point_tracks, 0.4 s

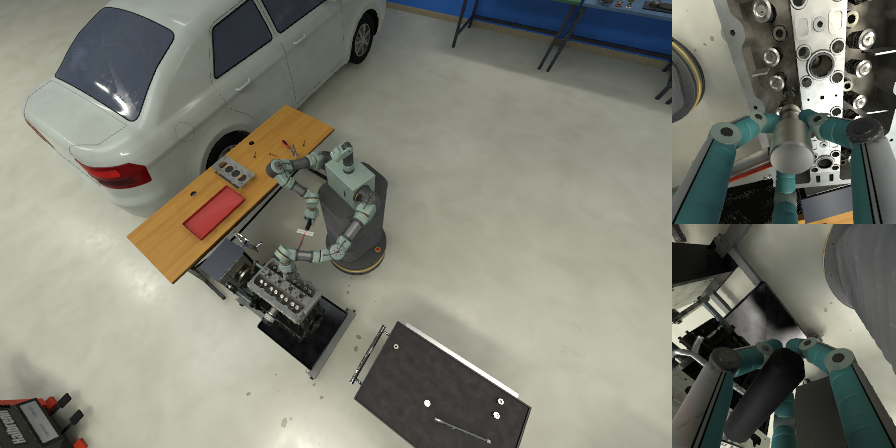R -166 -13 1893, -10 59 80, 97 25 -6, 5, tips 0 -10 147, 9 5 147, -9 6 147. L -275 294 1645, -1 60 80, -25 77 -59, 14, tips 0 24 145, 11 -5 145, -10 -3 145. Base. Camera 2515, -9 -49 -87
0: (310.9, 210.0, 1.796)
1: (308.6, 220.7, 1.894)
2: (312.2, 221.6, 1.892)
3: (0.000, -0.010, 0.147)
4: (0.009, 0.005, 0.147)
5: (-0.009, 0.006, 0.147)
10: (285.7, 263.1, 1.549)
11: (287.2, 275.6, 1.635)
12: (289.3, 270.5, 1.655)
13: (0.000, 0.024, 0.145)
14: (0.011, -0.005, 0.145)
15: (-0.010, -0.003, 0.145)
base: (0.000, 0.000, 0.000)

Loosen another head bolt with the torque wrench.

0: (310.4, 210.0, 1.794)
1: (308.3, 220.7, 1.891)
2: (311.4, 221.5, 1.890)
3: (0.000, -0.008, 0.146)
5: (-0.008, 0.001, 0.146)
10: (285.1, 263.3, 1.549)
11: (286.4, 276.7, 1.631)
12: (289.2, 269.8, 1.659)
13: (-0.001, -0.012, 0.123)
14: (-0.014, 0.016, 0.122)
15: (0.021, 0.021, 0.113)
